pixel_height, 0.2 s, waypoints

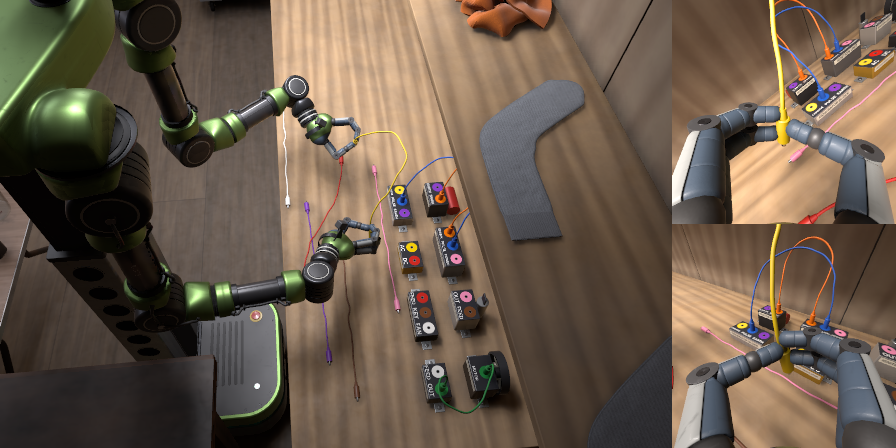R 93 1129 766, 80 18 57, 60 -17 -79, 0, tips 0 -9 126, 12 4 129, -12 12 130. L 61 1126 1055, 93 21 -29, -36 54 -76, 4, tips 0 10 125, 12 -11 129, -12 -11 130. Base. Camera 1284, 0 82 57, 100 0 0

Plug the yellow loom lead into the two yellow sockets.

R363234126477476514499t500522481i500483487m500478486 L346139133534513510496t500480483i500520487m500521486 B500500500
